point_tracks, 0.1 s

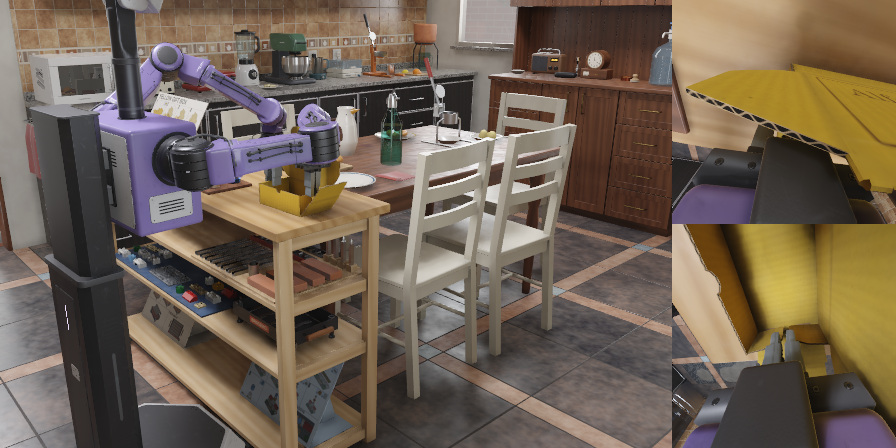R -70 -94 1890, -4 96 28, 74 -16 66, 8. L -196 -136 2014, -1 94 34, 68 25 -69, 26. Base. Camera 571, -1 -95 -32
0: (312.3, 150.3, 1.856)
1: (307.4, 191.6, 1.881)
2: (314.8, 190.3, 1.899)
10: (271.3, 141.4, 1.974)
11: (276.7, 180.8, 1.998)
12: (267.7, 177.8, 2.030)
base: (0.000, 0.000, 0.000)

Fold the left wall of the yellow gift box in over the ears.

0: (312.7, 152.7, 1.858)
1: (307.6, 193.9, 1.882)
2: (315.4, 192.6, 1.902)
10: (271.0, 129.7, 1.965)
11: (277.0, 169.4, 1.987)
12: (267.9, 166.8, 2.019)
